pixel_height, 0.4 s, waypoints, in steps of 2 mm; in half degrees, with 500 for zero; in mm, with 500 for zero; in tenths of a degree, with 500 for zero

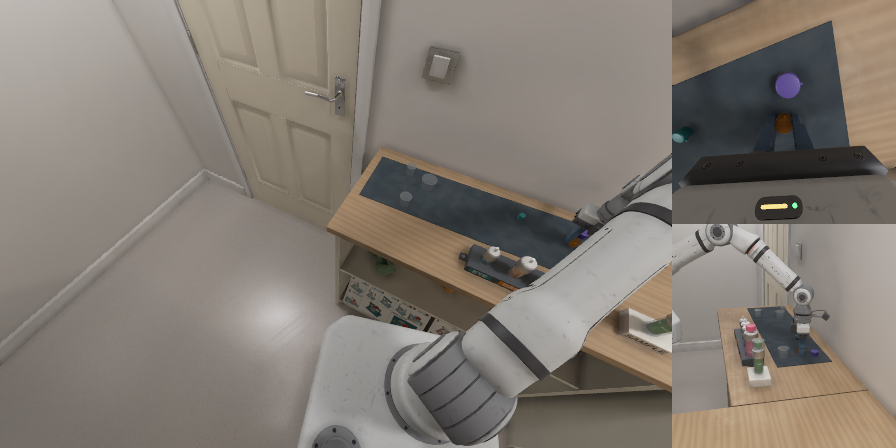R 711 689 406, 0 100 0, 74 0 -67, 22. Base. Camera 1569, 0 83 56, 100 0 0

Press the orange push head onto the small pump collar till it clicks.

R570239484500507500490 B500500500
